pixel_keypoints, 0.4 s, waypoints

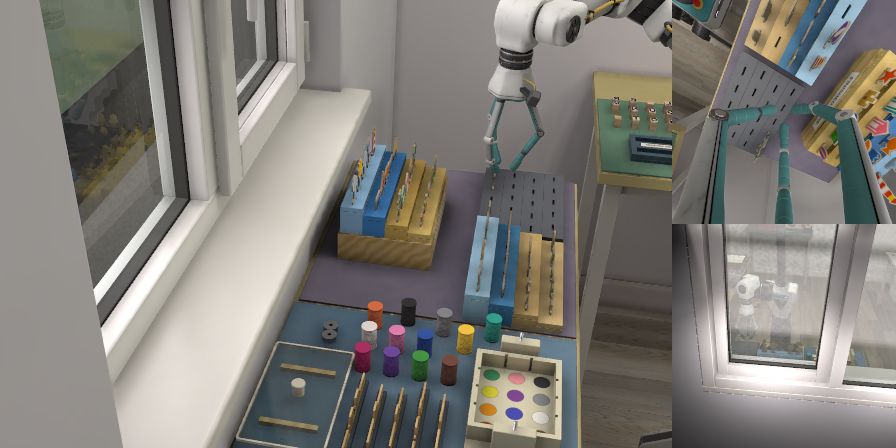R 321 -116 1679, -1 85 53, -98 -12 18, 26, tips 0 -20 199, 17 10 199, -17 10 199. Base. Camera 937, 0 -84 -54

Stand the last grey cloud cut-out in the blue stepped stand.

R664311564670393562645389562t500500500i501500500m501499500 B500500500
